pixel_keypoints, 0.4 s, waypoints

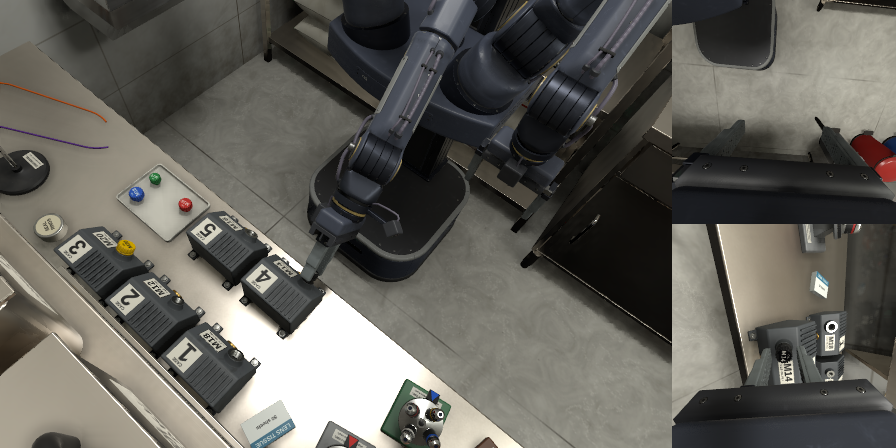R -39 81 825, -46 84 30, -39 10 -91, 36. L 293 -57 837, -8 49 87, 76 59 -26, 110. Camera 840, 8 -49 -87

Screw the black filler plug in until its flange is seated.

R512487497472554495482583505 L690389500692483500631421500
